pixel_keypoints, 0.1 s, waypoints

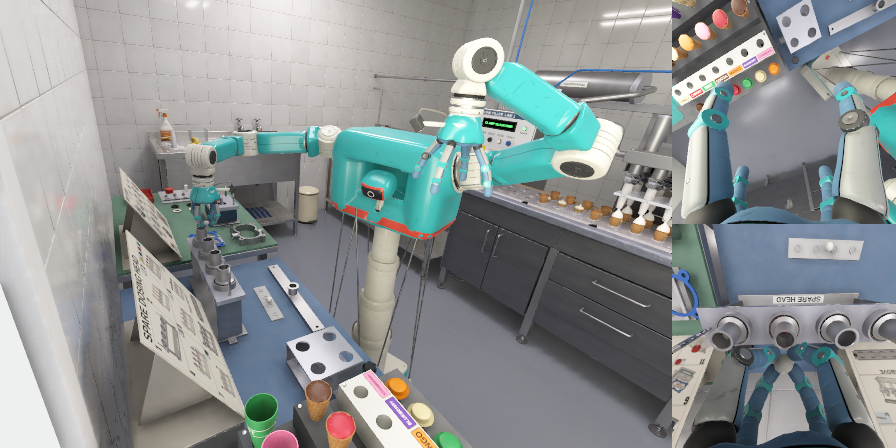R -414 -2 1072, -8 92 38, -24 35 -90, 16, tips 0 -15 123, 14 0 123, 0 15 123, -15 0 122. L 225 -83 660, -8 92 39, -77 -31 55, 126, tips 0 73 123, 73 0 123, 0 -73 123, -73 0 123. Base. Camera 736, 8 -92 -39

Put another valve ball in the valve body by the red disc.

R368461513373512506369514519t500508496i488500494m500487493r512500495 L626341501 B500500500
